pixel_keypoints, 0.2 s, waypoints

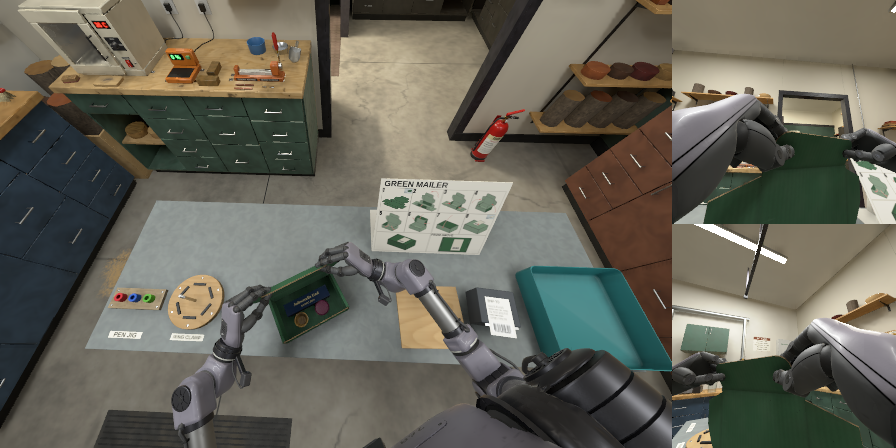R -40 115 615, -96 20 18, -27 -83 -48, 0, tips 17 41 123, 21 55 126, 5 49 123, -12 41 58, -27 38 54. L -180 180 581, 63 -53 56, 27 83 48, 0, tips 17 -42 123, 21 -56 126, 5 -50 124, -11 -40 59, -27 -38 54. Base. Camera 838, 0 -46 -89

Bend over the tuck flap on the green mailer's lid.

R529558521487569512486563507t502529485i498476488m500488493r500501498l500501498 L394664526434609514432603508t502471485i498521491m500514491r500499497l500500500 B500500500
